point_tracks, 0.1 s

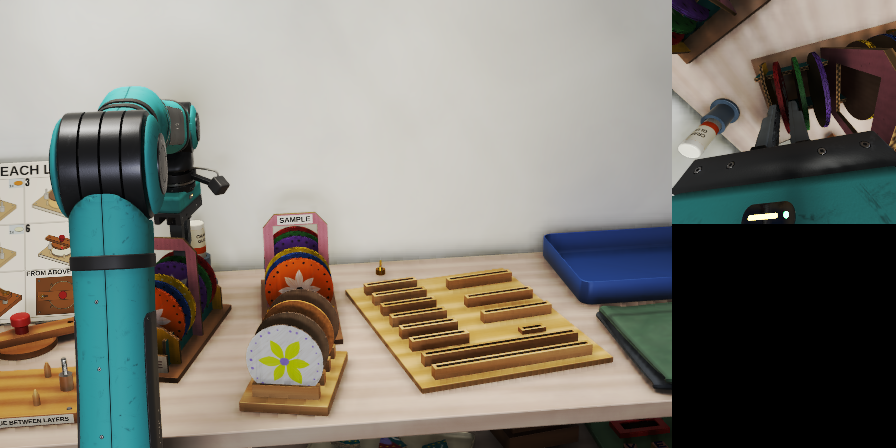R -263 53 1740, 4 95 32, -19 32 -93, 14. Camera 716, -3 -95 -32
0: (175.7, 187.1, 1.702)
1: (185.0, 250.7, 1.756)
2: (178.4, 257.6, 1.724)

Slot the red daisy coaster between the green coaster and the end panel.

0: (173.9, 167.2, 1.691)
1: (183.3, 231.8, 1.745)
2: (176.6, 238.4, 1.713)
